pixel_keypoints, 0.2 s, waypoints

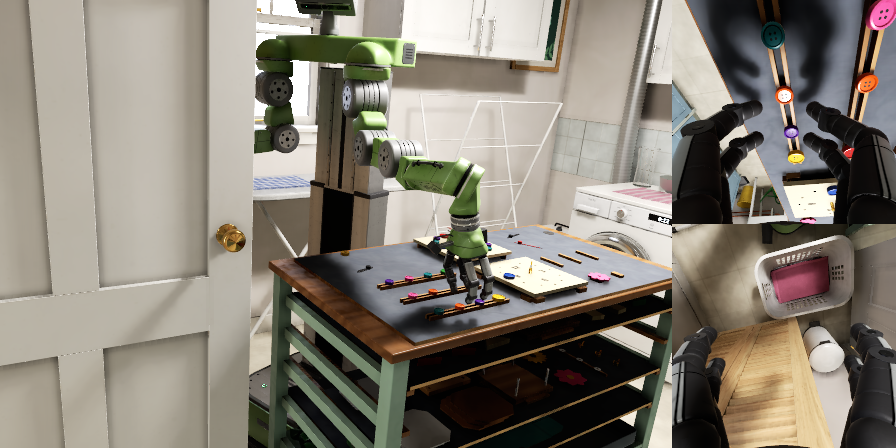R -598 -111 1786, -6 96 27, 34 28 -90, 126, tips 18 -74 147, 18 74 147, -18 74 147, -18 -74 147. L 290 146 1241, 12 94 33, -34 -28 90, 43, tips 18 29 147, 18 -29 147, -18 -30 147, -18 29 147. Base. Camera 522, 6 -96 -27

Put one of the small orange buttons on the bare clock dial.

R310390500t500500500i500500500m500500500r500500500 L628529502624596500637612505t500494500i500506500m500506500r500494500 B500500500
